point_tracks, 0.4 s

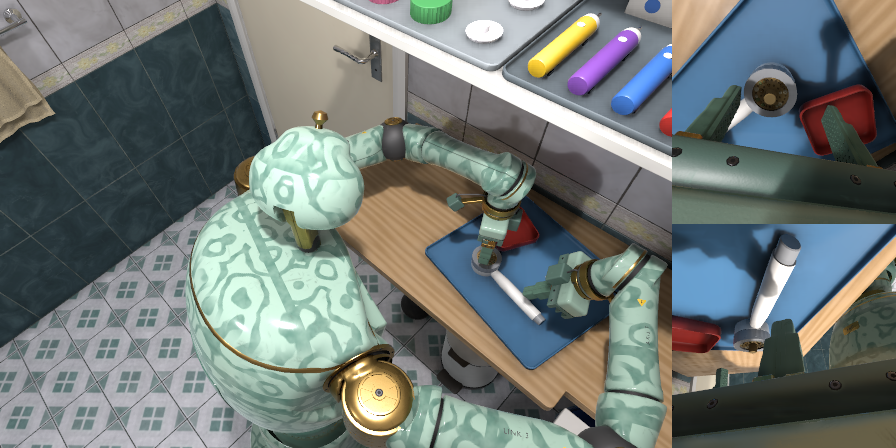R 388 136 898, -40 28 87, -44 77 -46, 0. L 327 37 971, 11 57 82, 36 -79 50, 84. Base. Camera 931, -11 -57 -81
0: (583.3, 281.2, 0.793)
1: (531.4, 287.4, 0.902)
2: (528.9, 295.8, 0.893)
10: (497.7, 206.9, 0.873)
11: (491.7, 221.1, 0.997)
12: (482.5, 260.3, 0.945)
base: (0.000, 0.000, 0.000)

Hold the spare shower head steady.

0: (590.6, 287.3, 0.800)
1: (537.7, 292.3, 0.909)
2: (535.0, 300.6, 0.899)
10: (500.8, 217.5, 0.875)
11: (500.4, 232.3, 0.995)
12: (480.3, 268.0, 0.951)
